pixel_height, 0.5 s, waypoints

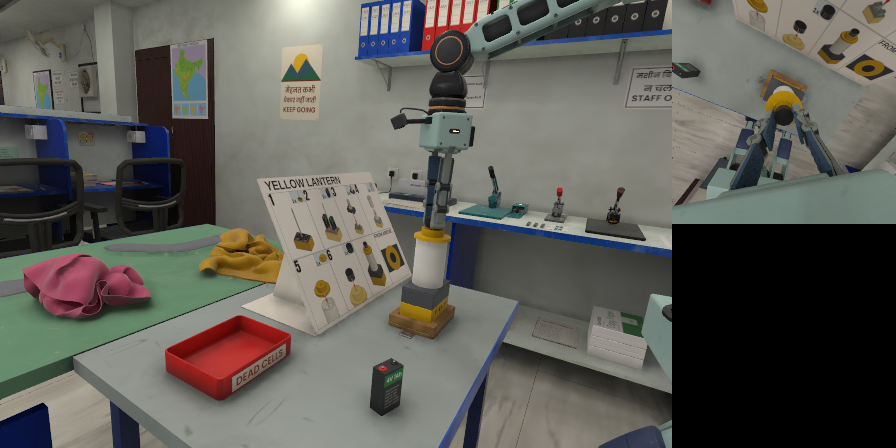R 192 122 704, 0 100 1, -10 -1 100, 29. Base. Camera 337, 1 21 98, 100 -6 0

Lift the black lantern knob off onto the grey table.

R433214215500437500471 B500500500
